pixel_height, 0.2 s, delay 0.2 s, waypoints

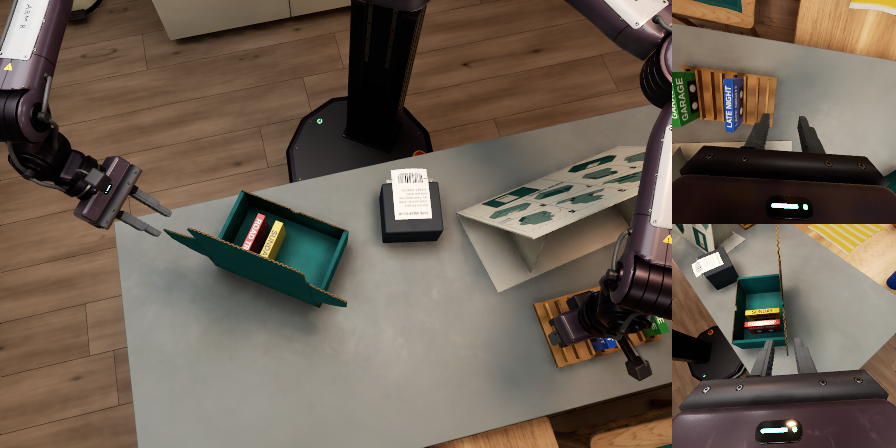R -308 844 294, 62 74 -25, -37 0 -93, 28. L 409 922 111, 2 100 -9, -96 0 -29, 40. Base. Camera 1075, 0 95 32, 100 0 0

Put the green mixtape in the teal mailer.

R156220231501500500500 L592325146500501500500 B500500500
